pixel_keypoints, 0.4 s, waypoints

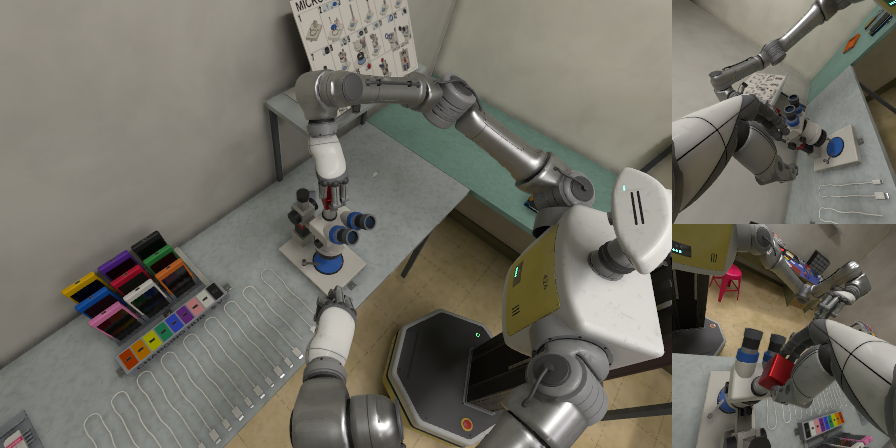R -8 -72 804, -9 54 84, 27 82 -50, 41, tips 14 22 134, 26 78 135, 7 79 135, -11 43 68. L -17 183 666, -27 3 96, -39 91 -14, 48, tips 13 -19 134, 25 -83 135, 7 -83 135, -11 -44 71. Base. Camera 995, 7 -55 -83

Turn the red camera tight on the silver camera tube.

R502401499500444495491463504t501521495i499488498m500489497r500501495 L509662500485658501497614500t500501500i500500500m500501500r500500500 B500500500
